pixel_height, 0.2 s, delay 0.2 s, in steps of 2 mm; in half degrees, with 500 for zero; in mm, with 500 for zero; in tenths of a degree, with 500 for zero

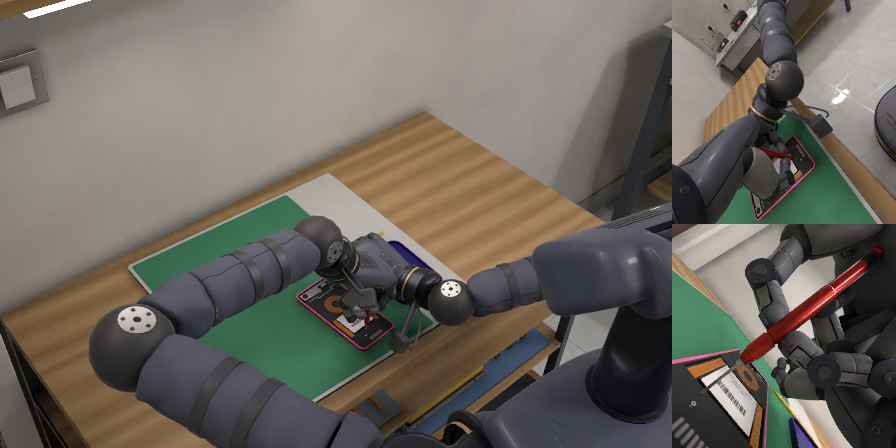R 26 960 977, -51 64 58, -65 -73 23, 0, tips 35 65 102, 20 42 63, 5 40 64, -10 38 59, -22 37 55. L 70 938 850, -8 100 2, -83 -5 -55, 0, tips 17 -34 107, 19 -54 108, 7 -45 63, -10 -43 56, -22 -42 51. Base. Camera 1796, 2 66 75, 100 -2 0

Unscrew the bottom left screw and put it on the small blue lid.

R337267418t500500500i500500501m500500500r500500500l500500500 L368314429500565500499t500495497i501506496m500500500r500500500l500500501
